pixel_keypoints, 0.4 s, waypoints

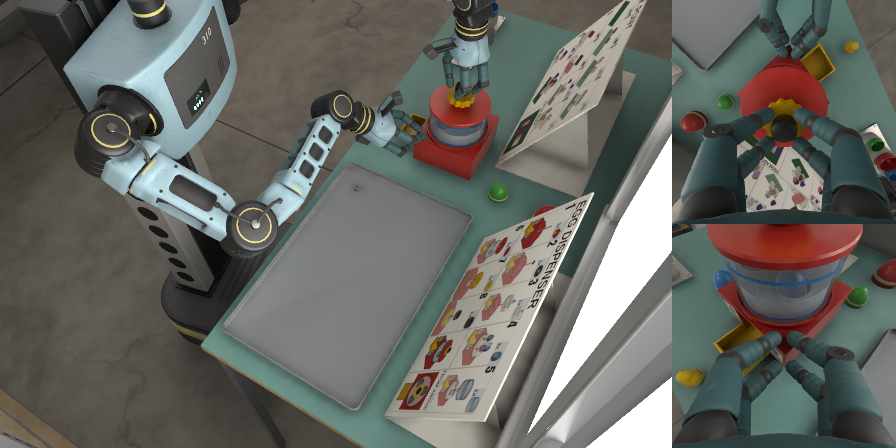R 169 -190 1296, 80 16 58, 24 80 -55, 5, tips 19 -10 132, 19 11 132, -19 9 131, -19 -9 131. L 257 -281 1196, 7 54 84, -32 -78 53, 19, tips 18 17 131, 19 -18 131, -19 -18 131, -19 18 131. Base. Camera 1061, -7 -55 -83

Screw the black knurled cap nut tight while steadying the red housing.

R535351502574365504578380502t499497500i500503501m500501501r500499501 L632221501617292494633293507t500500500i500499500m500500500r500500500 B500500500
